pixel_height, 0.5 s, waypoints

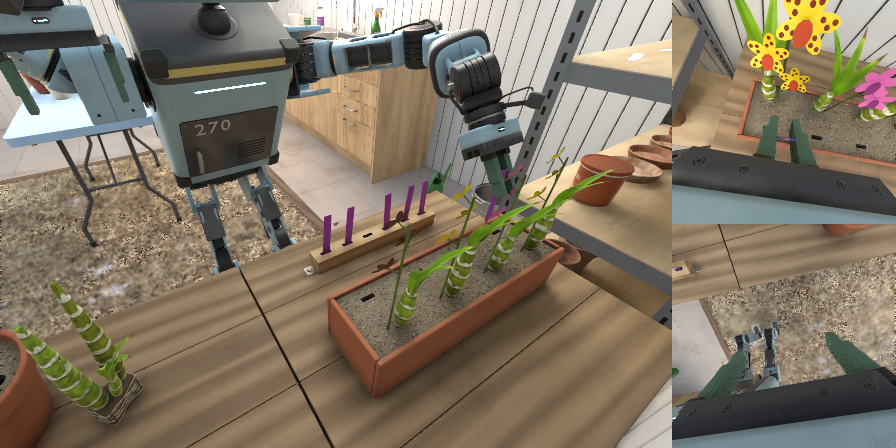R -404 146 519, 0 100 0, -84 0 -54, 110. L 315 305 511, 31 81 -50, -85 0 -52, 17. Base. Camera 501, 0 60 80, 100 0 0

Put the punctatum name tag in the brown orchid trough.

R079099354 L520189196500500500497
